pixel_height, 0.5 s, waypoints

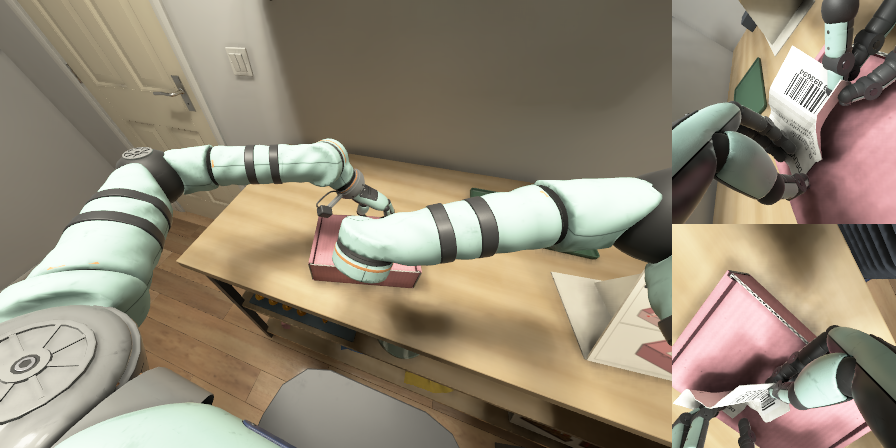R 63 396 282, 18 39 90, -9 92 -38, 0, tips 11 39 104, 18 42 105, 3 41 104. L 73 414 362, 6 99 14, -99 4 11, 23, tips 13 -23 104, 18 -58 105, 4 -59 105. Base. Head 21 42. Camera 513, -3 76 65, 100 5 0

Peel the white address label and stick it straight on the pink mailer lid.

R372241117500500500500t500499500i500502500m500502500 L372223089500500500502t500502501i500499501m500500500 B500500500
